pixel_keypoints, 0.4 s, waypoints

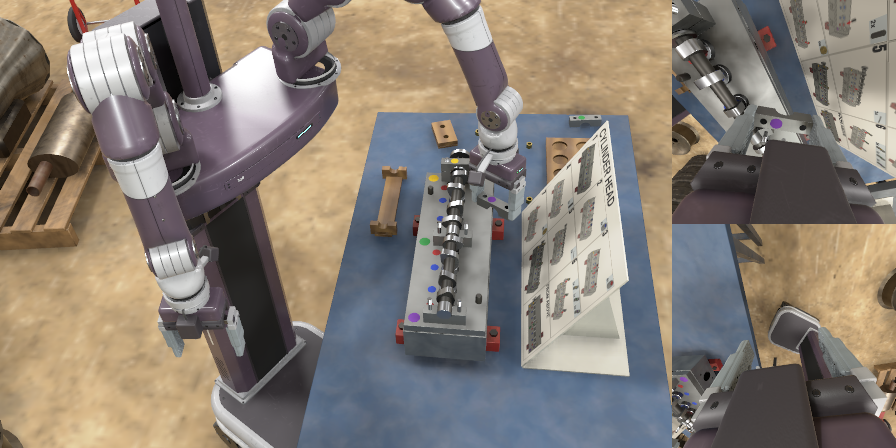R -211 202 1221, 12 72 69, -99 4 13, 94. L 310 -42 1428, 13 71 70, 71 43 -56, 75. Base. Camera 1196, -12 -71 -69

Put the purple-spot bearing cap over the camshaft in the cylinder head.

R354611500 L631462426654539439609528422 B500500500
